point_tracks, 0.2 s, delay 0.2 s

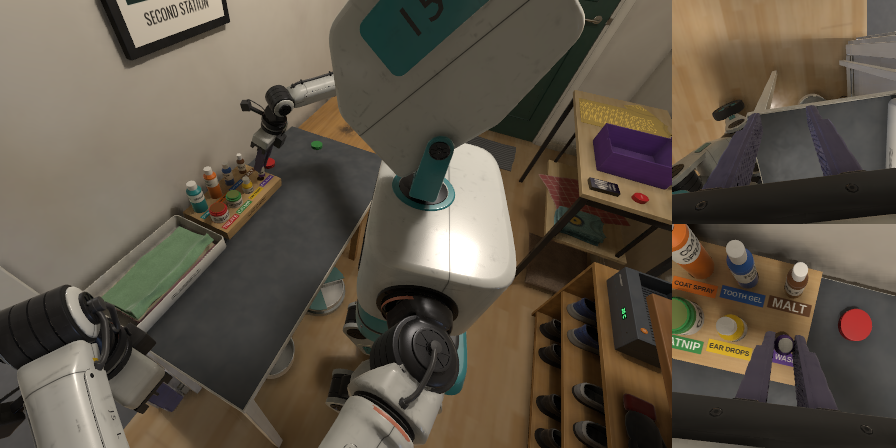R -248 -194 994, -39 50 78, 36 -69 63, 21. L -282 265 480, -5 65 75, -89 -37 26, 52. Base. Camera 728, 5 -66 -75
0: (267.4, 137.9, 0.901)
1: (256.3, 167.7, 0.981)
2: (262.8, 160.5, 1.007)
10: (120.5, 367.9, 0.390)
11: (140.7, 378.5, 0.489)
12: (174.0, 402.0, 0.471)
base: (0.000, 0.000, 0.000)

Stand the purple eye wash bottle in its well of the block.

0: (266.1, 141.1, 0.909)
1: (256.6, 168.3, 0.996)
2: (259.9, 164.7, 1.009)
10: (120.5, 367.9, 0.389)
11: (140.8, 378.5, 0.490)
12: (174.1, 401.9, 0.471)
